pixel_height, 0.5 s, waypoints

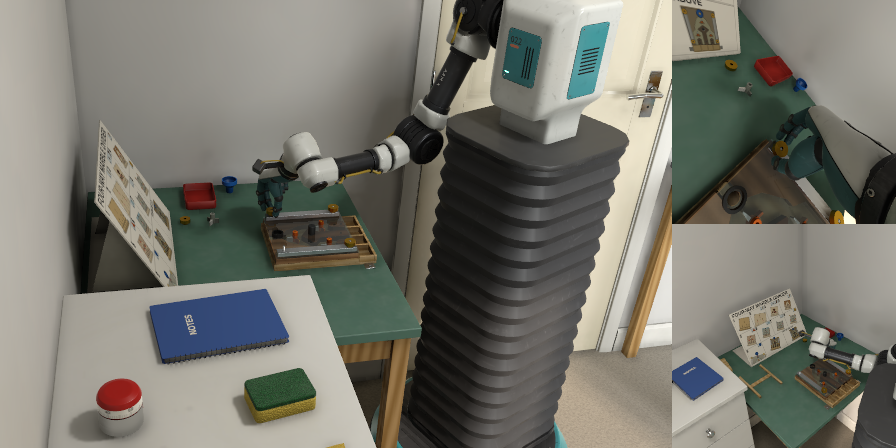R -107 914 1691, 0 100 0, -56 0 83, 25, tips 15 26 124, 24 66 125, 6 66 125, -10 43 56, -22 42 51. Base. Camera 978, 3 49 87, 100 -6 0

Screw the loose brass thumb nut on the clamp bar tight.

R270208064500367500499t500501500i500500500m500500500r500499502l501499501 B500500500
